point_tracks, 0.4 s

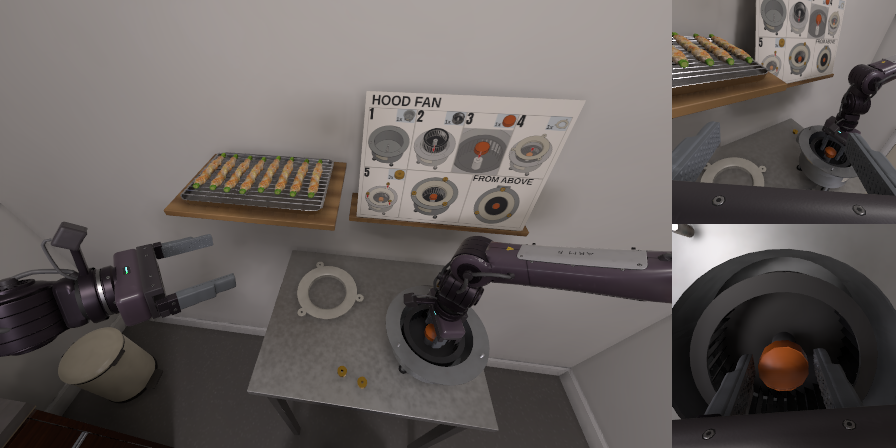R 249 275 665, 0 72 70, 0 -70 72, 51. L -193 57 414, 80 -23 56, 60 45 -67, 110. Base. Head 0 44. Camera 777, 0 -72 -70
0: (446.3, 307.6, 0.582)
1: (436.3, 345.1, 0.640)
2: (428.9, 317.4, 0.691)
10: (118.4, 286.8, 0.348)
11: (226.6, 283.7, 0.371)
12: (203.0, 239.0, 0.458)
base: (0.000, 0.000, 0.000)
head: (0.005, 0.768)

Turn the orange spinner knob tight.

0: (446.3, 307.3, 0.583)
1: (436.2, 336.4, 0.655)
2: (428.6, 325.1, 0.676)
10: (118.4, 287.0, 0.348)
11: (226.6, 283.8, 0.371)
12: (203.0, 239.1, 0.458)
